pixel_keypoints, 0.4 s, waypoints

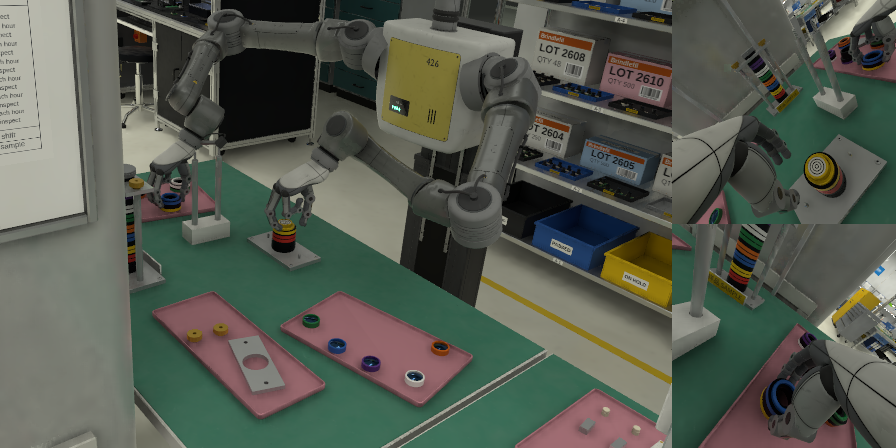R -421 -63 1736, -9 90 43, -78 20 -59, 47, tips 13 19 134, 26 81 135, 6 82 135, -11 43 67. L -103 -6 1524, -9 90 43, 89 -12 45, 44, tips 14 -21 134, 26 -81 136, 7 -80 135, -11 -45 68. Base. Camera 755, 9 -90 -43

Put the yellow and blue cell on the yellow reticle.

R351380489360444487342449491t501514498i499493499m500492498r500501495 L471457445482534445450535451t500500500i500500500m499499500r500501504 B500500500
